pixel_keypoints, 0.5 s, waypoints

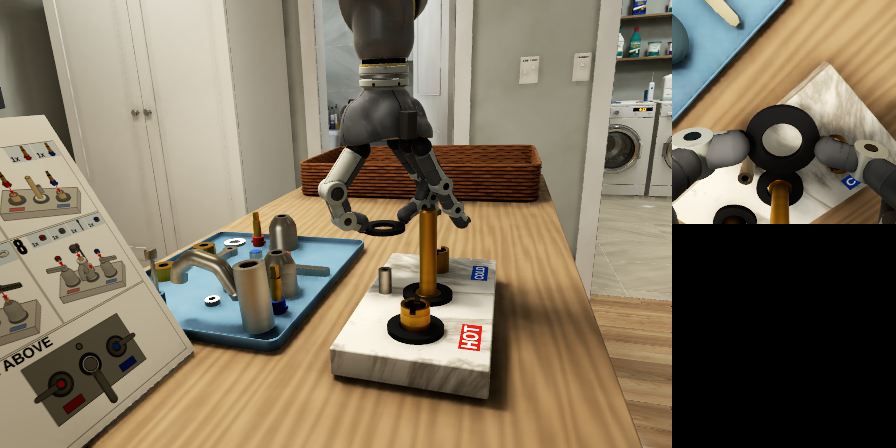R 65 0 631, 3 95 32, 91 -16 38, 46, tips 0 -37 159, 30 101 173, 0 32 160, -30 105 172. Base. Camera 1117, -5 -96 -28

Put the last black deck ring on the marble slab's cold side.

R602381490583519501617511483t500503499i500500500m500495498r500506495 B500500500
